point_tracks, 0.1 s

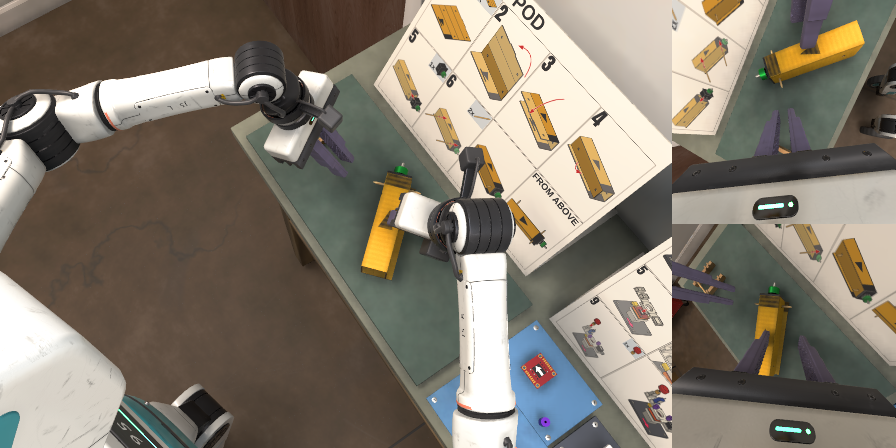R 119 2 934, -16 0 99, 93 34 15, 54. L 9 -98 981, 40 35 84, -41 89 -18, 15. Base. Camera 940, -3 -33 -94
0: (438.2, 224.7, 0.816)
1: (390.5, 216.3, 0.929)
2: (434.3, 232.5, 0.940)
10: (307.7, 125.6, 0.879)
11: (335.9, 171.7, 0.977)
12: (345.0, 152.4, 0.984)
base: (0.000, 0.000, 0.000)

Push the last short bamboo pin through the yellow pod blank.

0: (438.0, 224.9, 0.817)
1: (390.6, 216.8, 0.930)
2: (434.4, 232.9, 0.941)
10: (291.6, 105.7, 0.886)
11: (317.1, 158.0, 0.982)
12: (329.0, 140.5, 0.988)
